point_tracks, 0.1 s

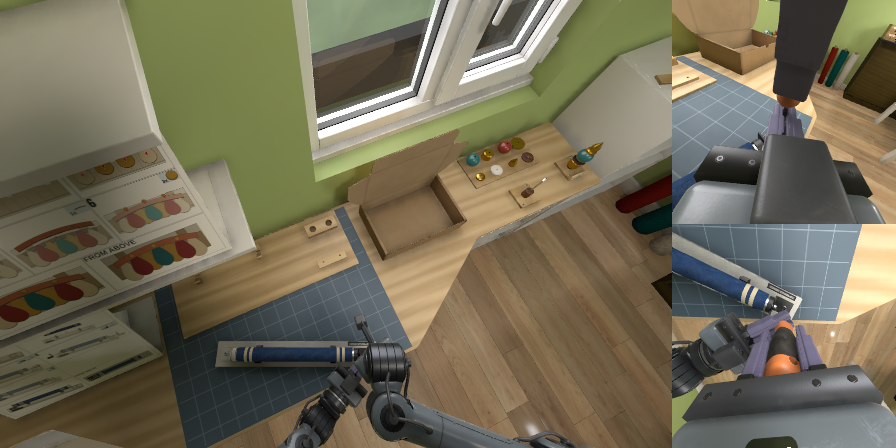R 91 338 746, -1 37 93, 81 -54 22, 34. L 91 360 807, 66 -60 46, 74 63 -24, 6. Base. Head 0 69. Camera 987, 0 -36 -93
0: (377.7, 359.3, 0.635)
1: (362.7, 363.3, 0.740)
2: (379.3, 349.7, 0.752)
10: (339.7, 392.3, 0.752)
11: (371.7, 358.0, 0.804)
12: (364.4, 351.1, 0.810)
base: (0.000, 0.000, 0.000)
head: (0.001, 1.200)

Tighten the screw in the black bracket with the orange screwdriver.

0: (377.4, 359.3, 0.636)
1: (360.3, 364.9, 0.740)
2: (381.7, 347.8, 0.754)
10: (339.7, 392.2, 0.752)
11: (371.9, 358.0, 0.804)
12: (364.3, 350.8, 0.810)
head: (-0.001, 1.199)
